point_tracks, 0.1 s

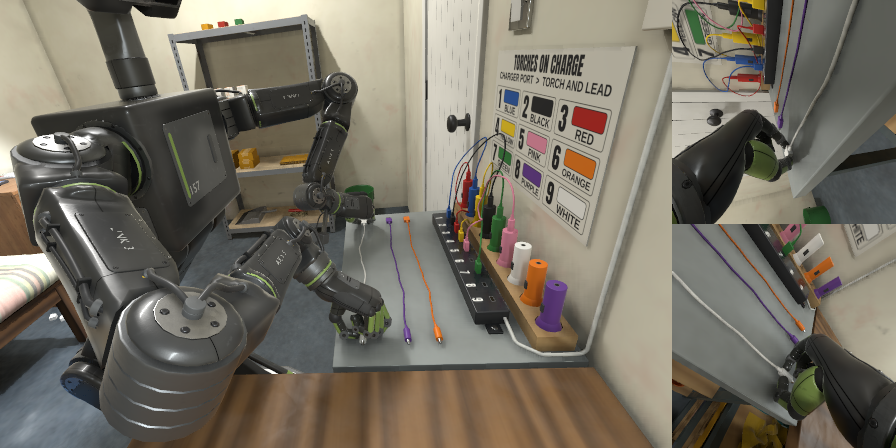R 49 205 583, 12 97 19, 99 -9 -13, 0, tips 18 35 105, 19 57 106, 6 43 69, -10 40 61, -21 39 55. L 79 -7 968, 20 31 93, -98 14 16, 3, tips 12 -35 124, 15 -62 126, 6 -44 69, -10 -40 61, -21 -40 55. Base. Camera 1241, -11 -89 -44
0: (355.8, 275.7, 0.559)
1: (357.3, 341.0, 0.584)
2: (368.9, 340.4, 0.581)
3: (0.018, 0.035, 0.105)
4: (0.019, 0.057, 0.106)
5: (0.006, 0.043, 0.069)
6: (-0.010, 0.040, 0.061)
7: (-0.021, 0.039, 0.055)
10: (356.6, 206.1, 0.856)
11: (358.3, 221.2, 0.970)
12: (366.2, 220.1, 0.966)
13: (0.012, -0.035, 0.124)
14: (0.015, -0.062, 0.126)
15: (0.006, -0.044, 0.069)
16: (-0.010, -0.040, 0.061)
17: (-0.021, -0.040, 0.055)
base: (0.000, 0.000, 0.000)

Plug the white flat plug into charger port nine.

0: (355.2, 273.8, 0.558)
1: (356.4, 339.4, 0.582)
2: (367.9, 338.8, 0.580)
3: (0.018, 0.039, 0.103)
4: (0.020, 0.053, 0.105)
5: (0.006, 0.043, 0.067)
6: (-0.010, 0.040, 0.059)
7: (-0.021, 0.039, 0.054)
10: (356.2, 205.4, 0.856)
11: (358.1, 220.8, 0.970)
12: (364.9, 219.9, 0.967)
13: (0.016, -0.045, 0.120)
14: (0.018, -0.047, 0.121)
15: (0.006, -0.044, 0.067)
16: (-0.010, -0.041, 0.058)
17: (-0.021, -0.040, 0.053)
